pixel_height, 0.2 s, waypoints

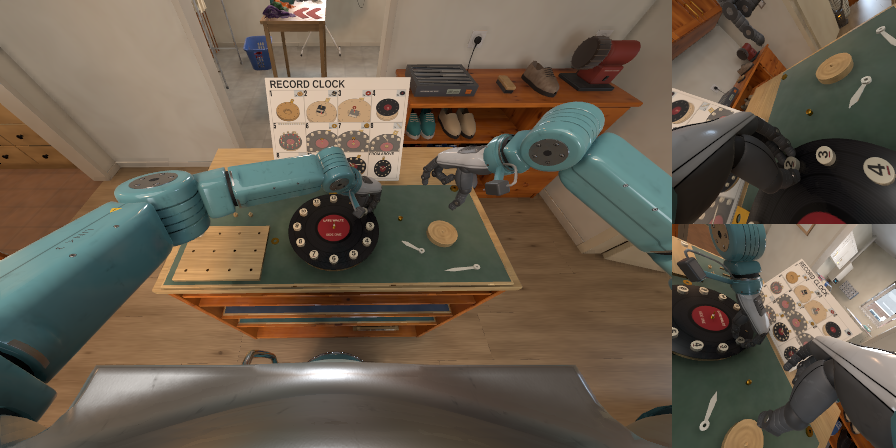R 233 374 351, 0 100 1, -51 -1 86, 47, tips 15 5 124, 15 89 124, 6 43 74. L 80 497 400, -2 100 2, -77 -1 -64, 15, tips 14 -29 124, 24 -60 125, 6 -60 126. Base. Head 0 55. Camera 550, 0 82 57, 100 0 0

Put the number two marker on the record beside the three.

R438191176500500500499t500500500i500500500m500500500 L363208053500500500504t500502500i500498500m500498500 E499500
